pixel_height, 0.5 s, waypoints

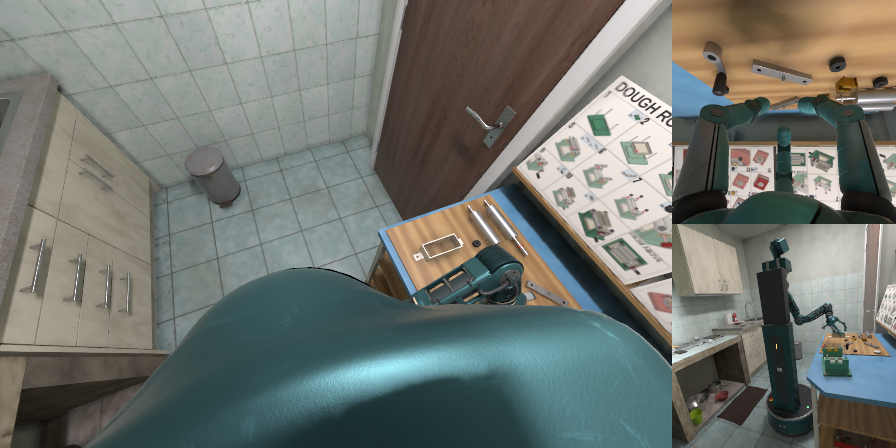R 445 667 122, 61 78 14, 19 -31 93, 39, tips 0 -28 152, 24 14 152, -24 14 152. Base. Camera 781, 0 88 47, 100 0 0

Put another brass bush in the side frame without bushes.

R506303114500500500500t500500500i500500500m500500499 B538500495
